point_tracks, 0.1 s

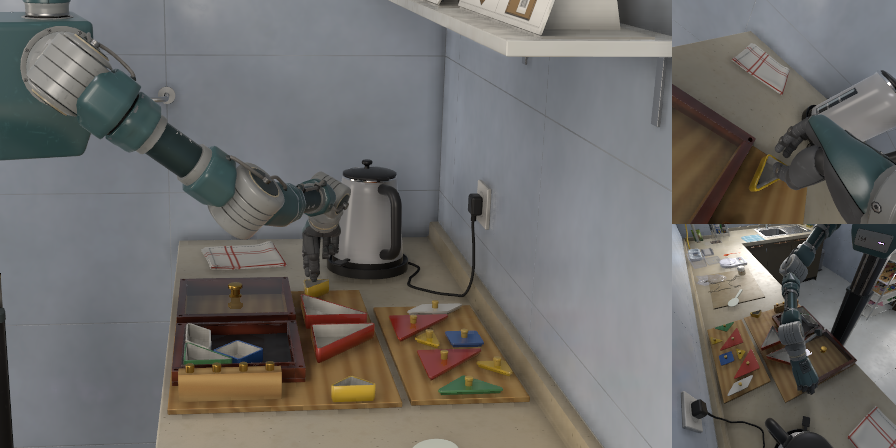R -47 99 2185, -2 95 31, -11 -31 95, 13, tips 15 33 124, 23 61 126, 6 61 126, -10 40 66, -21 39 60. Base. Camera 744, 2 -96 -27
0: (312.6, 215.2, 2.148)
1: (312.6, 274.3, 2.169)
2: (311.1, 268.6, 2.201)
3: (0.015, 0.033, 0.124)
4: (0.023, 0.061, 0.126)
5: (0.006, 0.061, 0.126)
6: (-0.010, 0.040, 0.066)
7: (-0.021, 0.039, 0.060)
base: (0.000, 0.000, 0.000)

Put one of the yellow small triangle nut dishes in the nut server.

0: (312.8, 221.9, 2.153)
1: (312.8, 280.9, 2.173)
2: (311.4, 275.1, 2.205)
7: (-0.021, 0.040, 0.059)
